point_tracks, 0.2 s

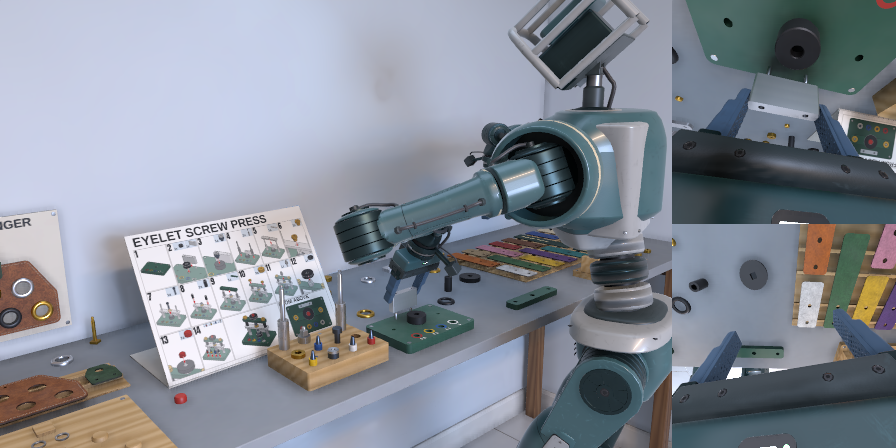R 436 -37 1677, 4 97 22, 59 -20 78, 110. L 152 156 1385, -25 80 54, -78 16 -60, 75. Base. Camera 540, -3 -97 -22
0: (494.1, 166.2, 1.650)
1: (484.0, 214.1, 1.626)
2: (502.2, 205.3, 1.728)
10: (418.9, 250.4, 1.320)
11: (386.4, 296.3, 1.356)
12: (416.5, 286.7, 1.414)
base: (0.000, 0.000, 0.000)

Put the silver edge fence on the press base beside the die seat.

0: (494.2, 166.2, 1.650)
1: (484.0, 214.1, 1.626)
2: (502.2, 205.3, 1.728)
10: (419.0, 252.7, 1.321)
11: (388.0, 298.1, 1.360)
12: (414.9, 289.3, 1.412)
